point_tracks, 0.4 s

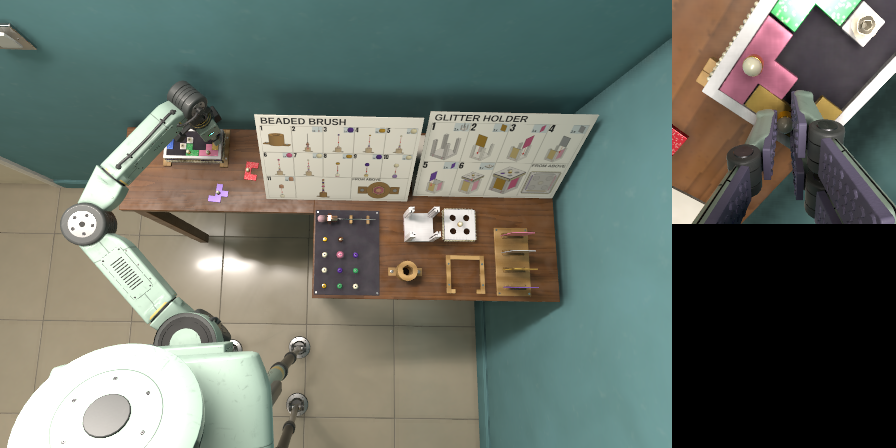R -355 -250 1289, -1 17 98, -59 -80 13, 9. Base. Camera 1296, 1 -18 -98
0: (201.4, 120.7, 1.171)
1: (215.9, 141.1, 1.287)
2: (210.4, 133.4, 1.291)
base: (0.000, 0.000, 0.000)

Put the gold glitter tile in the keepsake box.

0: (201.5, 120.7, 1.171)
1: (216.9, 142.4, 1.287)
2: (209.4, 132.1, 1.292)
